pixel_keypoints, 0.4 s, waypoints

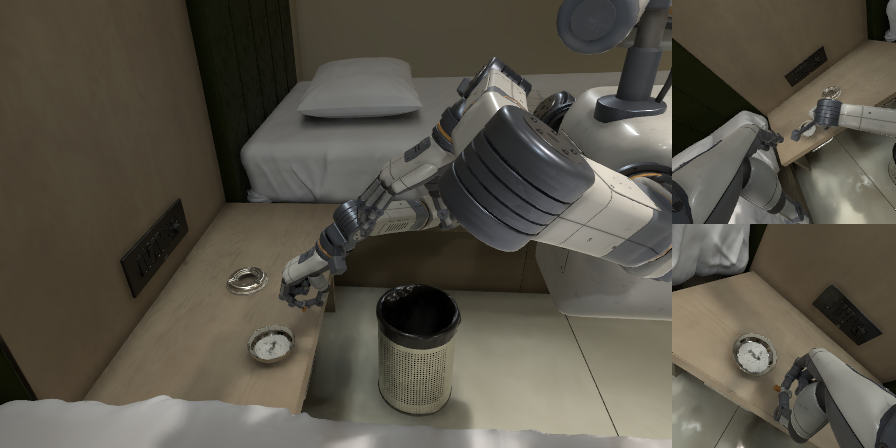R -62 169 925, 6 86 51, -99 -1 13, 0, tips 17 37 106, 19 55 108, 7 45 64, -10 42 57, -22 41 52. L 105 -4 678, 7 85 53, 99 0 -14, 96, tips 15 12 123, 21 -106 124, 4 -106 125, -13 -107 122, -28 -104 102. Camera 1091, -6 -86 -50

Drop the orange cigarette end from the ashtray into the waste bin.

R503522560511593555502593555t500503498i501496498m500500501r500500500l500500500
